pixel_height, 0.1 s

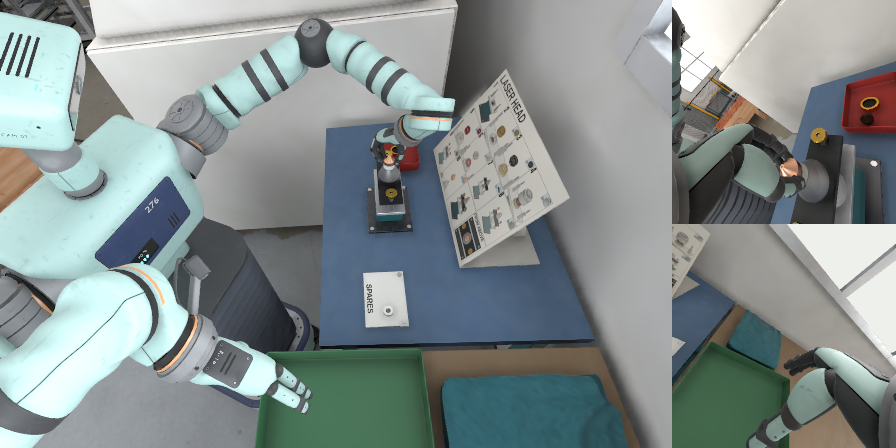R -134 450 83, 0 100 0, 91 0 -41, 81, tips 13 -10 103, 18 89 104, 3 90 105. L 62 600 599, 1 100 0, 80 -1 -60, 21, tips 15 -22 104, 18 -56 105, 4 -55 105. Base. Camera 801, -9 82 57, 99 11 0

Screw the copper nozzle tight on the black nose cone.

R269380351 L388159201501555500485t497483495i499510497m500504499 B500500500
